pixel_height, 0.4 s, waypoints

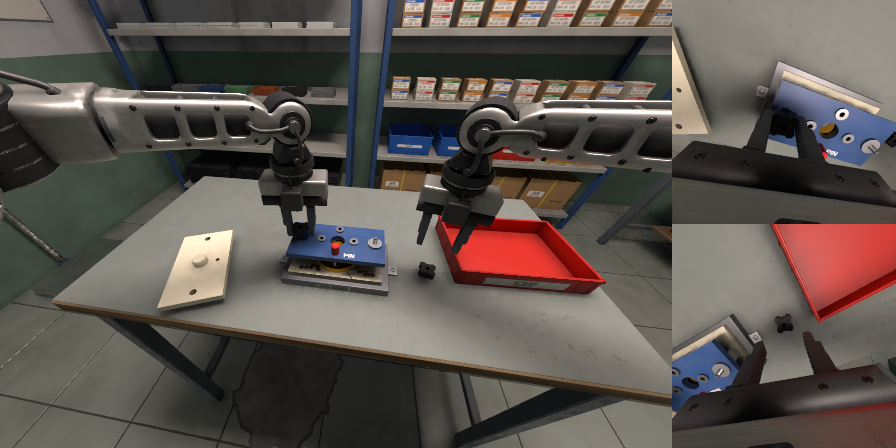R 194 298 302, 0 100 0, 92 0 -39, 52. L -71 299 340, 0 100 0, 100 0 -1, 32. Base. Head 1 40. Camera 400, 0 64 76, 100 0 0

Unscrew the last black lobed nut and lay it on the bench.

R438241102 L300228101500477500468 B500500500
